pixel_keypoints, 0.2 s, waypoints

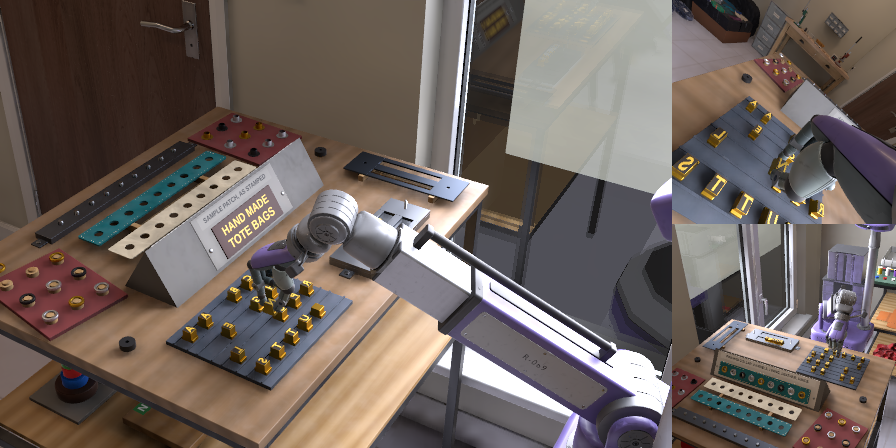R -110 132 1532, -1 84 55, -86 -29 42, 0, tips 15 35 122, 16 63 122, 7 33 80, -8 30 72, -16 31 63. Base. Camera 1021, 1 -83 -55

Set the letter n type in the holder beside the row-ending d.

R445497513452587513443583513t502514495i502487497m500499496r500499496l501499496 B500500500
